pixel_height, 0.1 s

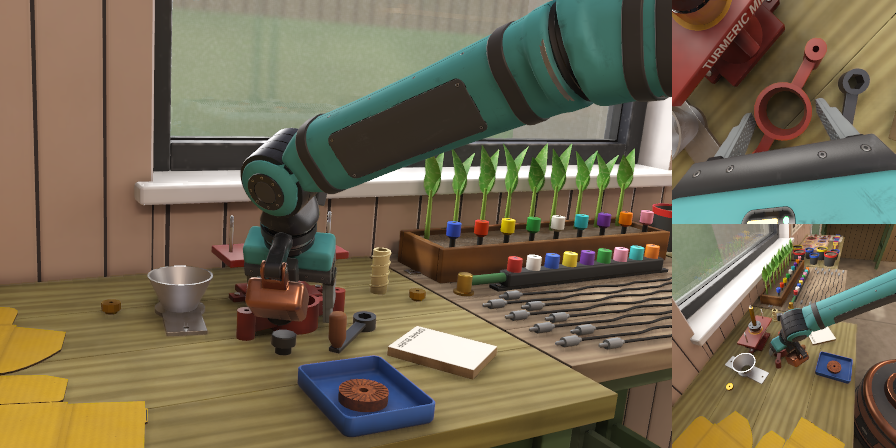R -36 344 950, 6 90 43, 99 0 -13, 85. Camera 372, 2 23 97, 100 -7 0

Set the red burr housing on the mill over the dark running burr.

R292307028500500500460
